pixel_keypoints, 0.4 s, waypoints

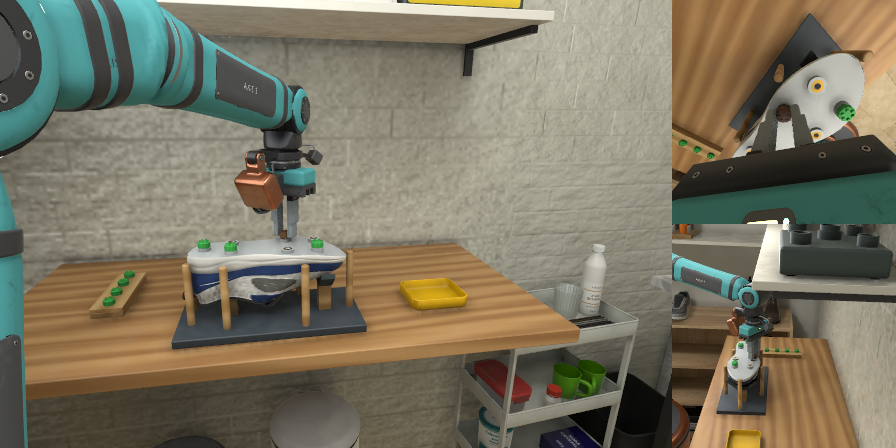R -98 11 801, -1 96 27, 89 13 -43, 20. Camera 398, 1 -96 -27

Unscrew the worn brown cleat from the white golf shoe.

R447415501437505503460510497
